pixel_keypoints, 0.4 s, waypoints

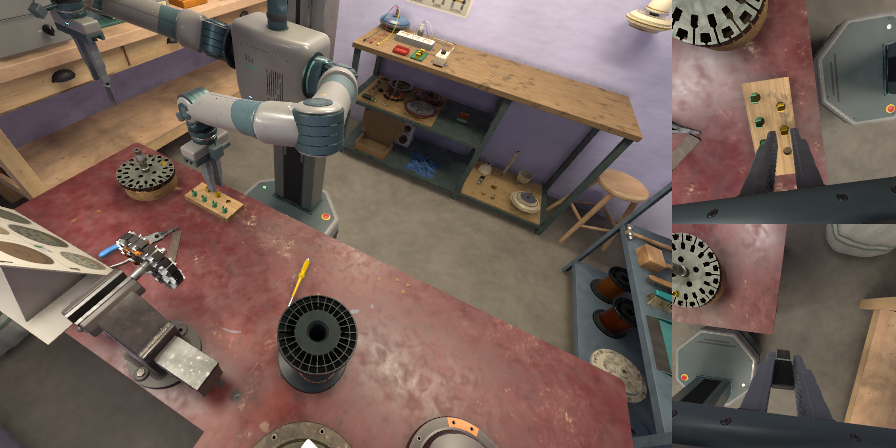R -729 -456 960, -13 64 75, -88 -43 21, 25. L -368 -120 946, -13 65 75, 48 -63 62, 20. Base. Camera 747, 13 -65 -75

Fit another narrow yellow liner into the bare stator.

R247216500270282501261277499 L373402522 B500500500
